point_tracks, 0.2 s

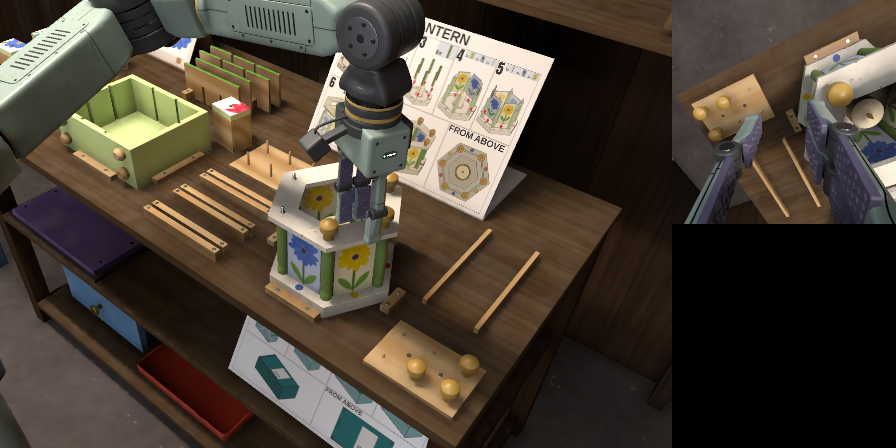R 34 -7 772, -5 77 64, -45 -59 68, 38. Camera 701, 4 -77 -64
0: (369.6, 135.3, 0.695)
1: (373.2, 231.2, 0.752)
2: (351.0, 204.3, 0.791)

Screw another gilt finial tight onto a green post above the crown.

0: (390.6, 149.1, 0.679)
1: (399.6, 242.7, 0.741)
2: (362.5, 221.0, 0.770)
